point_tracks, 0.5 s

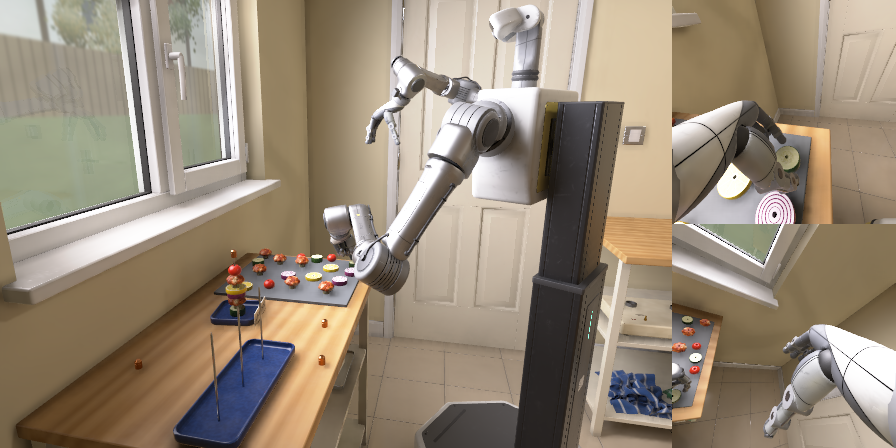R 165 -297 1541, 1 97 26, -73 -17 67, 104, tips 9 -10 133, 25 112 135, 7 113 135, -11 113 131. L 64 122 1488, 41 84 36, 33 23 -92, 33, tips 13 -16 134, 16 -83 136, 6 -47 80, -11 -43 71. Base. Camera 536, -1 -97 -26
0: (381.9, 105.1, 1.511)
1: (395.4, 140.6, 1.500)
2: (367.8, 139.2, 1.582)
3: (0.009, -0.010, 0.133)
4: (0.025, 0.112, 0.135)
5: (0.007, 0.113, 0.135)
6: (-0.011, 0.113, 0.131)
10: (339.5, 229.5, 1.445)
11: (356.4, 260.8, 1.464)
12: (350.8, 256.1, 1.513)
13: (0.013, -0.016, 0.134)
14: (0.016, -0.083, 0.136)
15: (0.006, -0.047, 0.080)
16: (-0.011, -0.043, 0.071)
base: (0.000, 0.000, 0.000)

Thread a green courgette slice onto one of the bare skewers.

0: (381.9, 105.0, 1.511)
1: (395.5, 140.5, 1.500)
2: (367.8, 139.1, 1.582)
10: (339.6, 232.2, 1.448)
11: (355.8, 263.1, 1.471)
12: (351.2, 259.1, 1.511)
13: (0.014, -0.022, 0.134)
14: (0.017, -0.073, 0.136)
base: (0.000, 0.000, -0.001)
